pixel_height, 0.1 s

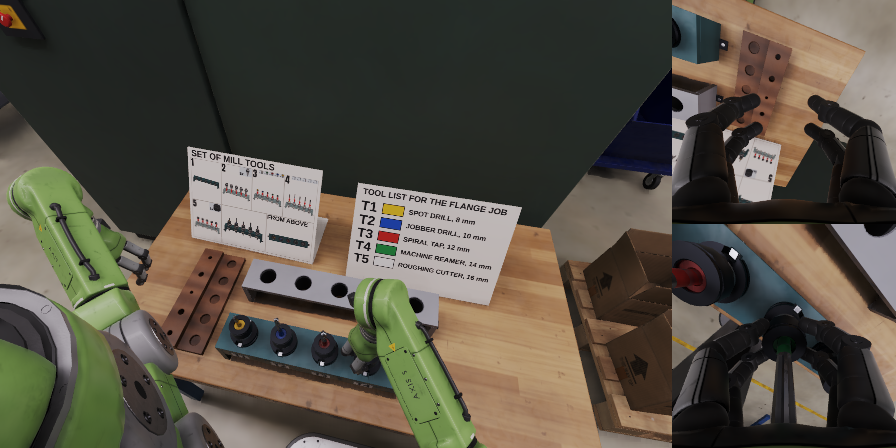R 72 732 217, 0 100 0, 87 0 49, 30, tips 19 -22 146, 18 23 146, -18 24 146, -18 -23 146. L -462 632 356, 0 100 -1, -100 0 -8, 50, tips 18 33 147, 18 -33 146, -18 -33 147, -18 33 147. Base. Camera 888, 0 79 62, 100 0 0

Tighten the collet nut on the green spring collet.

R368352159500500500484t499515495i500478492m500478492r500521492 L125273256500500500501i500499500m500500500r500500500 B500500500
